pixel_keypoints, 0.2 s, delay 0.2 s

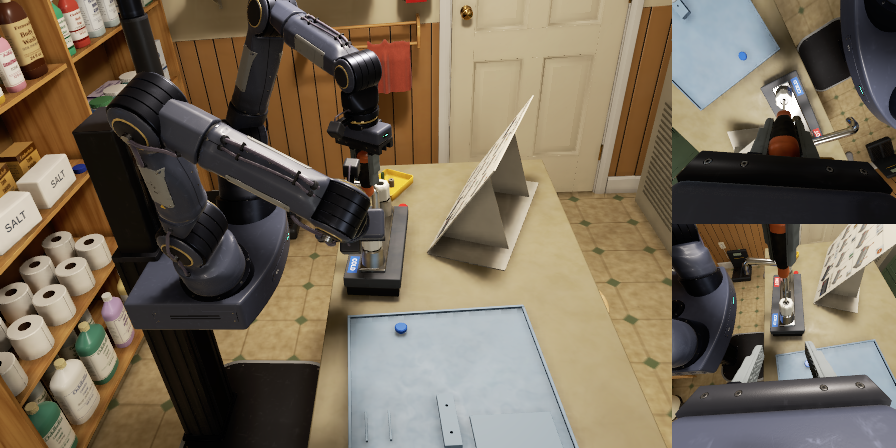R 37 20 1001, 14 17 98, 99 -3 -13, 58. L 63 -99 1147, 10 82 57, -76 -30 57, 29. Base. Camera 867, -10 -82 -57

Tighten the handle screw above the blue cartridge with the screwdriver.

R512498500 L526351503530426498530434509 B500500500
